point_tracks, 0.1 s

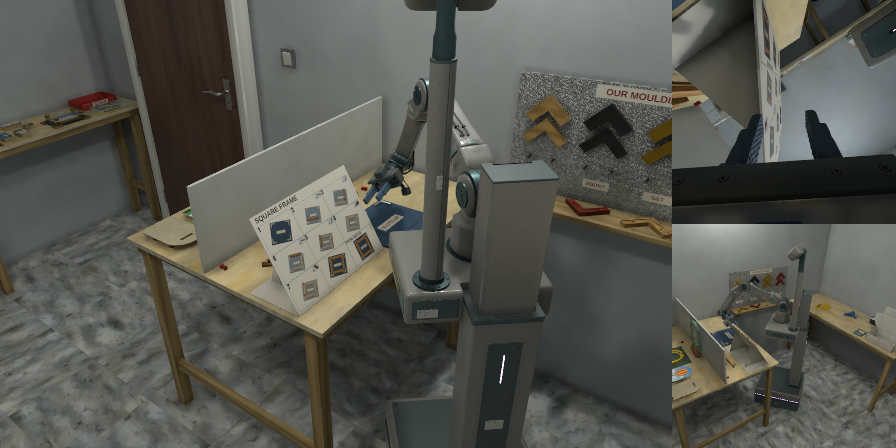R 119 -83 1775, -49 64 -60, 68 -15 -71, 44. Base. Camera 972, -4 -87 -50
0: (388.0, 175.4, 1.847)
1: (364.9, 199.1, 1.798)
2: (379.4, 195.5, 1.752)
base: (0.000, 0.000, 0.000)

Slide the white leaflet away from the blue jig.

0: (381.5, 180.1, 1.866)
1: (357.9, 202.2, 1.812)
2: (371.8, 197.6, 1.767)
